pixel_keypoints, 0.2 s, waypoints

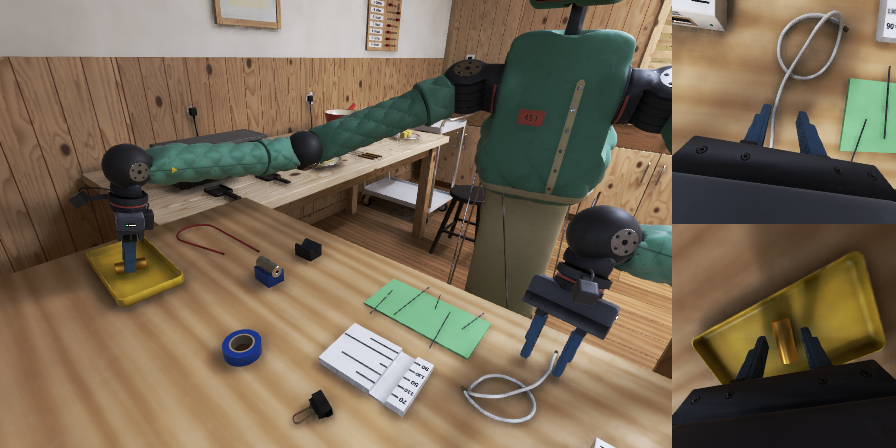R -447 79 759, -19 92 33, -53 -38 76, 46. L 325 211 551, -30 93 19, -67 -35 66, 36. Camera 447, 2 -90 -44

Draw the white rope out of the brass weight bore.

R293461490 L743576488691665489730696488
